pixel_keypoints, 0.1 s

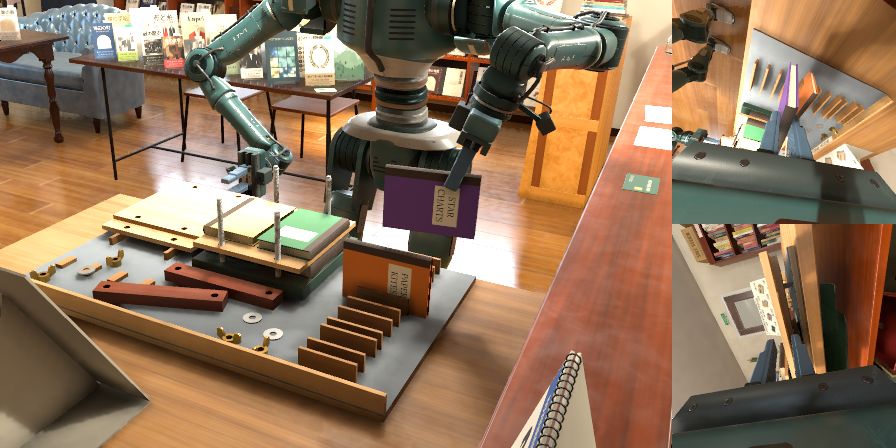R -236 -81 1516, -45 36 -82, -2 91 41, 22. L 182 -68 1067, -34 81 48, -29 40 -87, 13. Base. Camera 603, 2 -91 -42

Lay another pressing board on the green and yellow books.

R419420497 L651330500616435505617429495
